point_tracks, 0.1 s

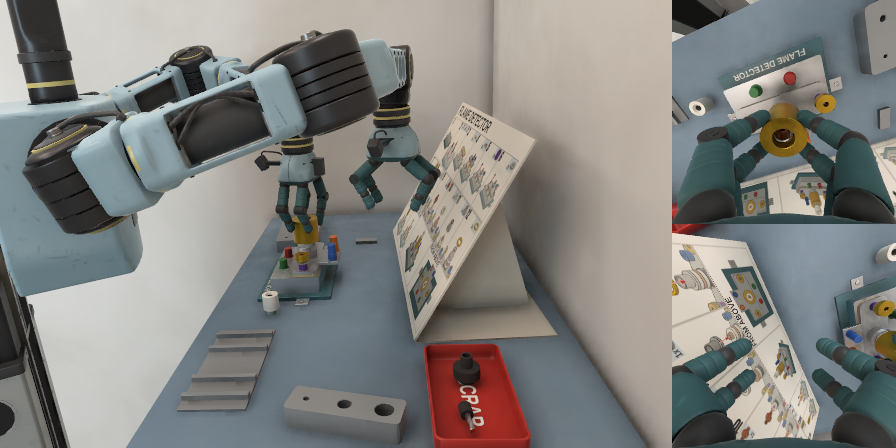R 101 -32 898, 8 95 31, -91 -6 42, 61, tips 19 -38 120, 19 38 120, -19 38 120, -19 -39 120. L -59 -4 1014, 8 95 31, 42 -32 85, 26, tips 19 21 130, 19 -22 131, -19 -21 130, -19 21 130. Base. Camera 423, -8 -95 -31
0: (391.5, 132.6, 0.861)
1: (418.5, 205.2, 0.881)
2: (372.5, 203.1, 0.915)
3: (0.019, -0.038, 0.120)
4: (0.019, 0.038, 0.120)
5: (-0.019, 0.038, 0.120)
6: (-0.019, -0.039, 0.120)
10: (297.7, 158.2, 0.977)
11: (309.7, 216.9, 1.034)
12: (298.2, 224.6, 0.994)
13: (0.019, 0.021, 0.130)
14: (0.019, -0.022, 0.131)
15: (-0.019, -0.021, 0.130)
16: (-0.019, 0.021, 0.130)
base: (0.000, 0.000, 0.000)

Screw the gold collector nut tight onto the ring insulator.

0: (391.2, 132.4, 0.861)
1: (418.2, 205.1, 0.881)
2: (372.2, 203.1, 0.915)
3: (0.019, -0.039, 0.120)
10: (297.9, 162.4, 0.978)
11: (308.2, 222.0, 1.029)
12: (300.4, 227.3, 1.002)
13: (0.018, -0.006, 0.118)
14: (0.020, 0.021, 0.103)
15: (-0.018, 0.021, 0.103)
16: (-0.018, -0.020, 0.103)
